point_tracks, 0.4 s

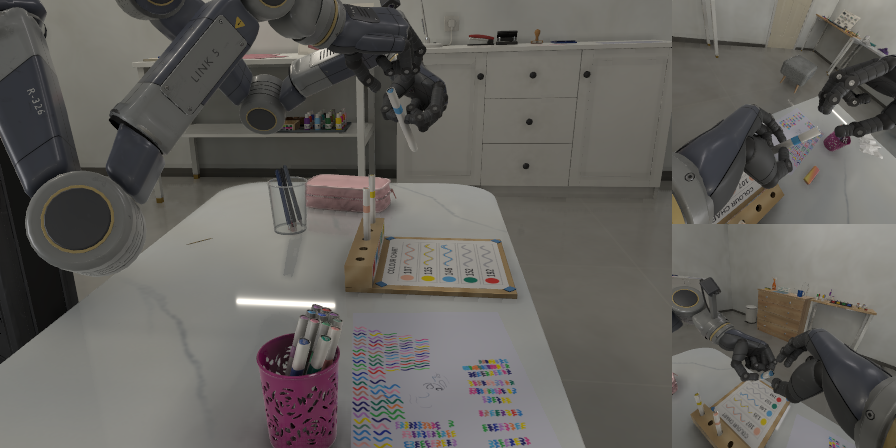R 72 -201 782, 29 52 80, 90 -43 -4, 26, tips 15 27 124, 24 67 125, 6 67 125, -10 40 66, -21 39 60. L 97 -148 850, -48 77 -43, -84 -27 47, 1, tips 15 -35 106, 18 -56 109, 7 -45 64, -10 -42 57, -22 -41 52. Base. Camera 404, -3 -94 -33
0: (366.2, 2.2, 0.685)
1: (372.3, 82.7, 0.783)
2: (402.6, 68.2, 0.781)
3: (0.015, 0.027, 0.124)
4: (0.024, 0.067, 0.125)
5: (0.006, 0.067, 0.125)
6: (-0.010, 0.040, 0.066)
7: (-0.021, 0.039, 0.060)
10: (432.8, 70.1, 0.901)
11: (393.9, 121.8, 0.855)
12: (406.3, 124.4, 0.845)
13: (0.015, -0.035, 0.106)
14: (0.018, -0.056, 0.109)
15: (0.007, -0.045, 0.064)
16: (-0.010, -0.042, 0.057)
17: (-0.022, -0.041, 0.052)
base: (0.000, 0.000, 0.000)

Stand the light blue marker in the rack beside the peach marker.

0: (363.2, 4.9, 0.691)
1: (371.4, 85.2, 0.787)
2: (401.7, 70.3, 0.784)
3: (0.015, 0.026, 0.124)
5: (0.007, 0.068, 0.125)
10: (432.8, 70.2, 0.901)
11: (394.1, 121.9, 0.855)
12: (406.2, 124.3, 0.846)
13: (0.016, -0.039, 0.104)
14: (0.020, -0.051, 0.106)
